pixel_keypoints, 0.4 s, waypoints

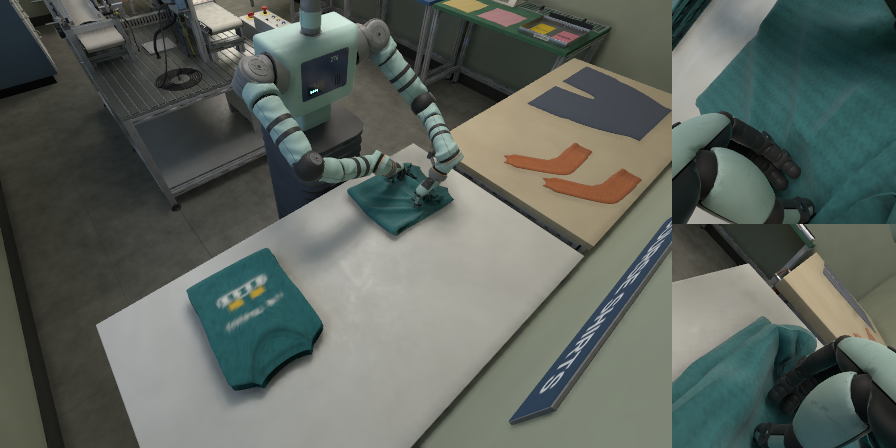R 239 -177 1297, 14 53 84, 79 -57 23, 17, tips 12 24 104, 18 54 105, 3 54 105. L 320 -88 1226, 14 53 84, 79 -57 23, 17, tips 13 -25 105, 18 -54 105, 3 -55 105. Base. Camera 928, 0 -62 -78

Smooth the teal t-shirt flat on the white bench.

R561399504554437499565426505t500484500i500508500m500508500 L588431504590458505579469500t500508500i500486500m500488500 B500500500
